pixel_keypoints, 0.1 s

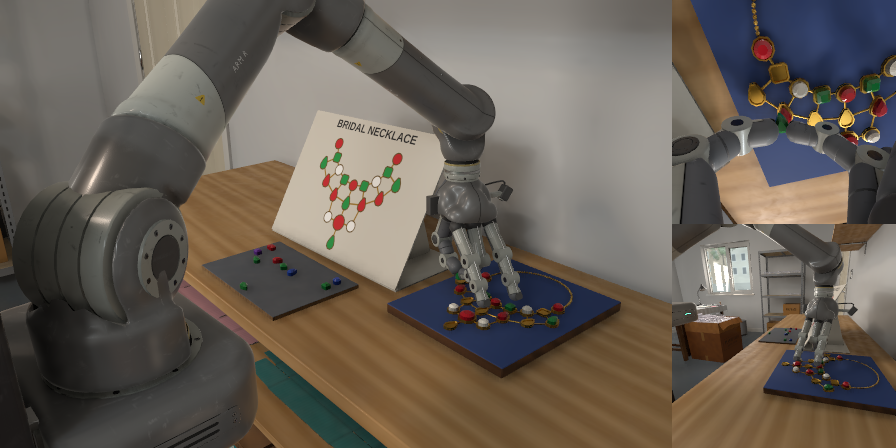R 220 90 1064, 5 95 29, 35 26 -90, 6, tips 0 -17 158, 30 114 165, 0 12 160, -30 115 165. Camera 1324, -3 -93 -36

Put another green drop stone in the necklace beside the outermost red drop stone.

R623474522621566519627571525t500502499i500500500m500498499r500500500
